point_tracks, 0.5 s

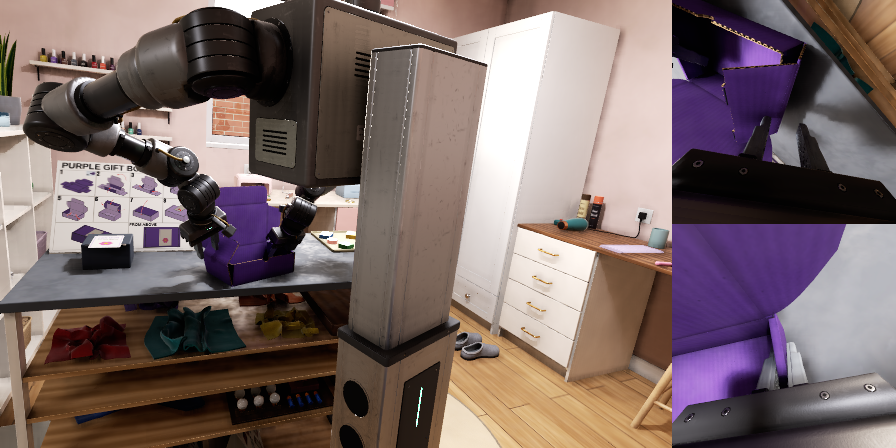R -200 101 1290, -48 67 57, 70 -11 71, 9. L -350 70 1087, -13 68 72, -67 47 -57, 36. Base. Camera 1238, 9 -97 -23
0: (288.5, 230.0, 1.221)
1: (269.6, 255.0, 1.279)
2: (277.0, 253.6, 1.300)
10: (202.1, 218.4, 1.000)
11: (197.9, 254.0, 1.071)
12: (215.5, 243.5, 1.103)
base: (0.000, 0.000, 0.000)

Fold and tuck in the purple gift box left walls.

0: (288.2, 231.4, 1.222)
1: (269.6, 256.1, 1.281)
2: (276.5, 254.6, 1.301)
10: (215.6, 225.8, 1.033)
11: (204.9, 255.5, 1.110)
12: (225.3, 242.5, 1.148)
